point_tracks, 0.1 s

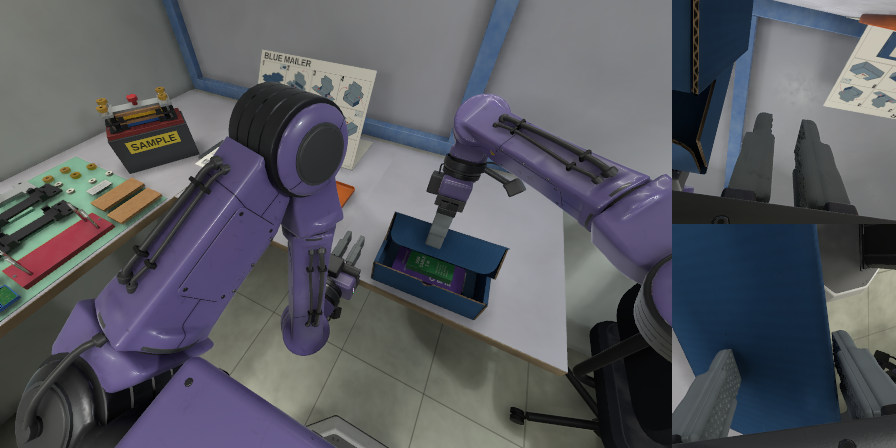R 205 15 559, -14 84 53, -43 43 -79, 70. L 39 37 603, 45 -68 58, -89 -33 31, 20. Base. Camera 575, 0 -66 -75
0: (458.7, 174.9, 0.496)
1: (439.5, 220.8, 0.595)
2: (433.2, 240.9, 0.523)
10: (327.1, 284.3, 0.534)
11: (344.8, 236.8, 0.609)
12: (361.3, 243.1, 0.597)
base: (0.000, 0.000, 0.000)

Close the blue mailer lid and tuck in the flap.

0: (452.8, 190.3, 0.491)
1: (436.5, 227.1, 0.600)
2: (428.8, 253.4, 0.536)
10: (299.3, 267.7, 0.561)
11: (318.6, 223.4, 0.636)
12: (336.0, 231.7, 0.627)
